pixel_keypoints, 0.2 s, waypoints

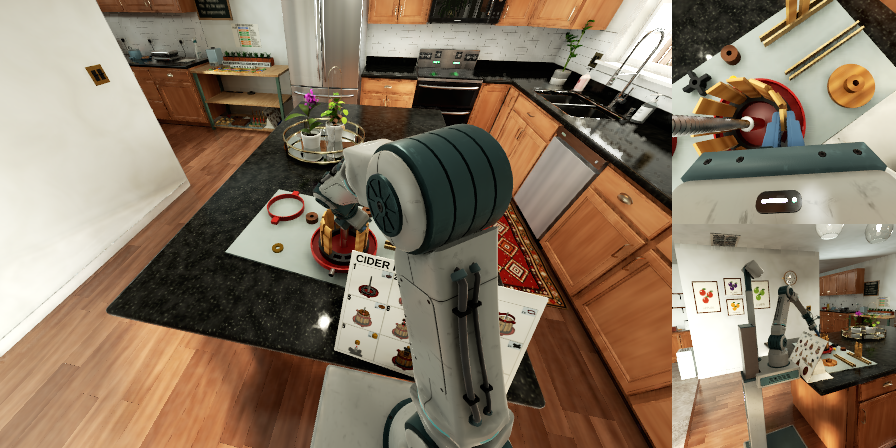R 77 7 736, 39 38 84, 66 53 -54, 8. Base. Head 11 44. Camera 714, 0 -72 -70

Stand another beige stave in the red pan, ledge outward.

R510480507521501503525506510 B500500500
